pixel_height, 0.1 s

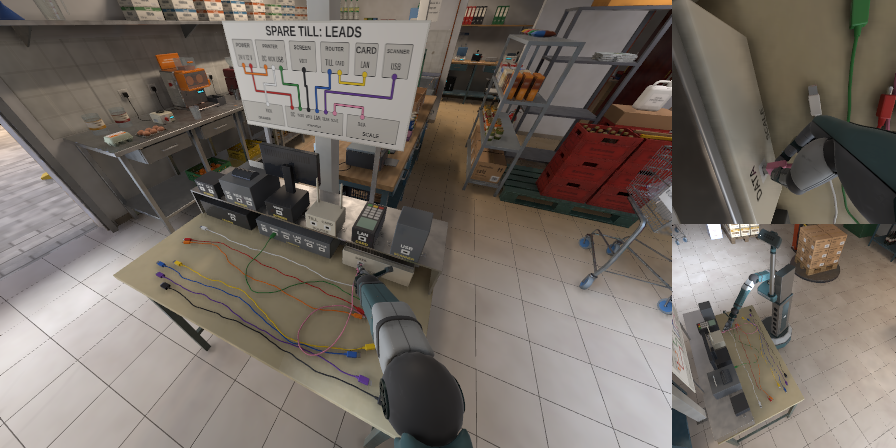R 94 719 536, -15 21 97, 14 97 -19, 0, tips 13 38 123, 16 57 126, 6 39 69. Base. Head 89 42. Camera 766, 0 67 74, 100 0 0

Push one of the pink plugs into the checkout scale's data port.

R360266049501501500500t505525489i505471485m500500500 B500500500
